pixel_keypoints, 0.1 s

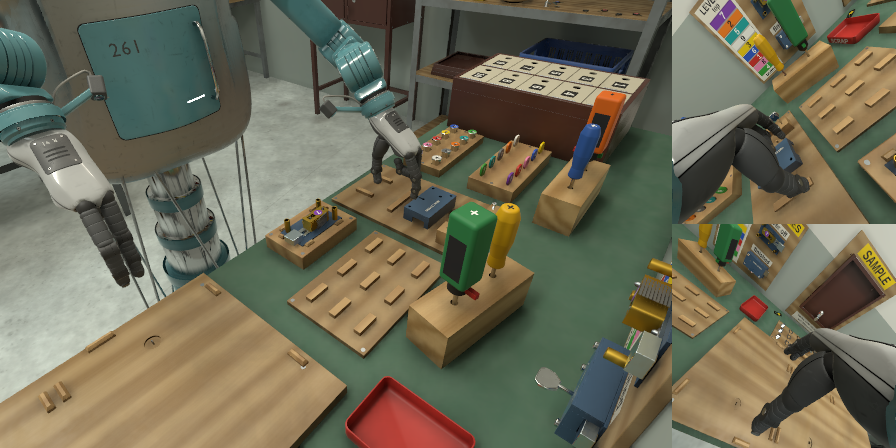R -264 25 490, 3 79 62, 67 44 -60, 96, tips 15 -12 123, 21 106 124, 4 106 125. L 114 -74 787, 2 80 60, -75 -38 54, 46, tips 15 -5 124, 16 -89 126, 7 -43 74. Base. Camera 1317, -3 -79 -61

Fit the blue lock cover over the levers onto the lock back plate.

R234395500 L590352514571431513597446517t500500500i500500500m500500500 B500500500
